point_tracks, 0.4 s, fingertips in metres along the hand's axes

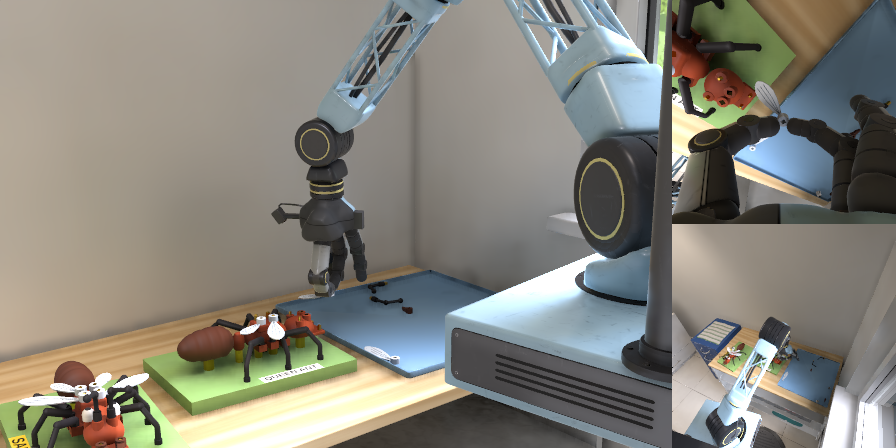R -9 119 1562, 4 95 31, 30 -30 91, 8, tips 0 -18 158, 30 94 176, 0 14 161, -30 95 176. Camera 1361, -2 -97 -23
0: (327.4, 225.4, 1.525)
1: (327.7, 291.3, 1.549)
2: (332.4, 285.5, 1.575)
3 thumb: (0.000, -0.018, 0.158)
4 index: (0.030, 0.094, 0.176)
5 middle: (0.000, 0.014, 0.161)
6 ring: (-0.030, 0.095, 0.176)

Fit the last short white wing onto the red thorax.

0: (274.0, 227.0, 1.452)
1: (275.8, 295.2, 1.479)
2: (281.3, 291.1, 1.496)
3 thumb: (0.000, -0.010, 0.154)
4 index: (0.030, 0.095, 0.176)
5 middle: (0.000, 0.002, 0.154)
